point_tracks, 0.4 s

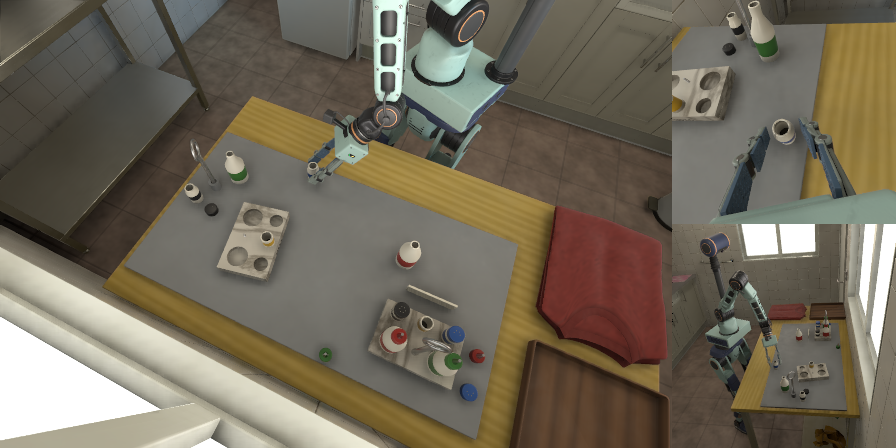R -58 -156 902, -62 35 70, -2 -90 43, 54. Base. Camera 803, 2 -43 -90
0: (341.7, 145.8, 0.818)
1: (314.3, 178.8, 0.886)
2: (314.5, 157.1, 0.918)
base: (0.000, 0.000, 0.000)

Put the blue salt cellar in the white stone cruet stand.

0: (341.7, 145.7, 0.818)
1: (314.4, 174.2, 0.893)
2: (314.5, 161.3, 0.911)
